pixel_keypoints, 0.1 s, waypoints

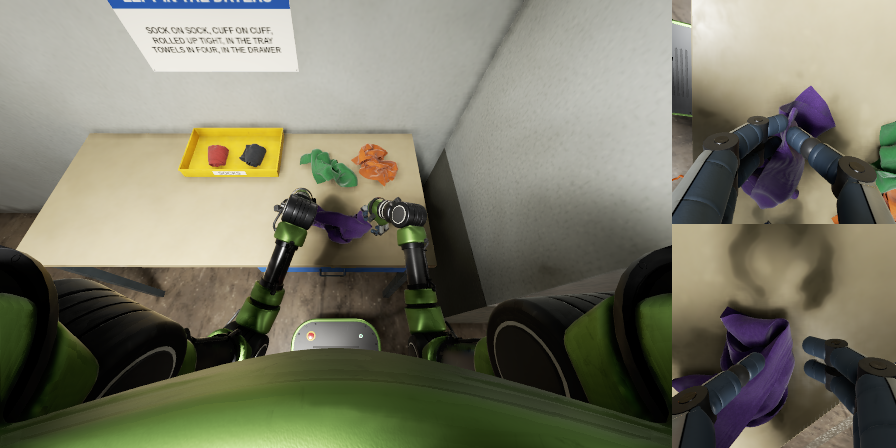R 128 -2 889, -11 33 94, 63 75 -19, 34, tips 0 -26 145, 12 25 147, -12 25 147. L -103 -23 841, -2 33 95, -12 -94 32, 0, tips 0 10 147, 12 -5 148, -12 -8 148. Base. Head 0 63. Camera 1693, 0 -45 -89

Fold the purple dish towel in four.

R543478500530491498538504500t500499501i500500500m500499500 L462464473466483477467491476t500472485i500521489m500524488 B500500500 E500500
